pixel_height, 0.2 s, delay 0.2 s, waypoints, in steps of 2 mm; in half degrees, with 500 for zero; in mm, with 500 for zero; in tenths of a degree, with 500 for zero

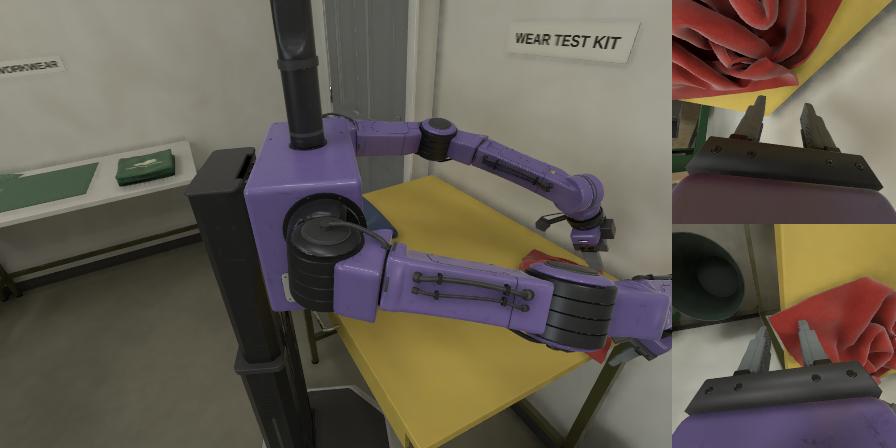R 511 645 474, -13 95 28, -50 -31 81, 40. L 597 567 676, 50 87 1, 55 -32 77, 50. Base. Camera 1502, -4 53 85, 100 8 0

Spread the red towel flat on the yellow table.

R605348428500500500500 L597255467500501500500 B500500500
